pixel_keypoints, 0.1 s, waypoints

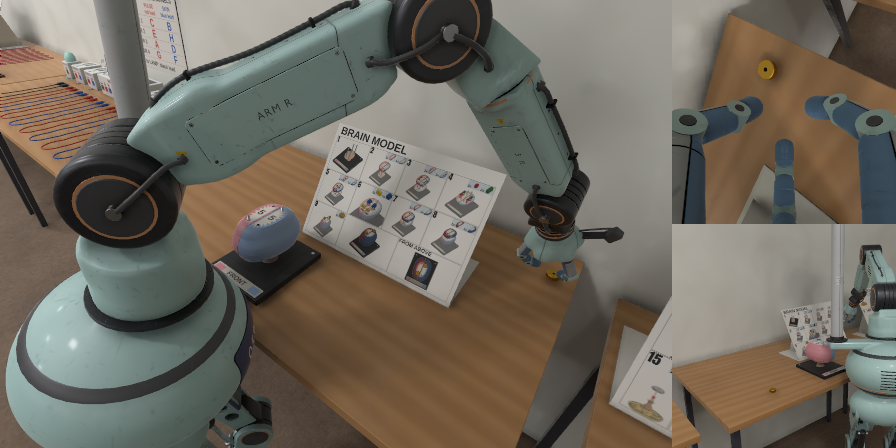R 449 78 760, 43 49 76, -61 78 -15, 41, tips 0 -29 146, 25 14 147, -24 15 146. Base. Camera 598, 4 -81 -58

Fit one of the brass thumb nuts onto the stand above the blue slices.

R720518580726538568712566574t500500501i500500500m500500499 B500500500
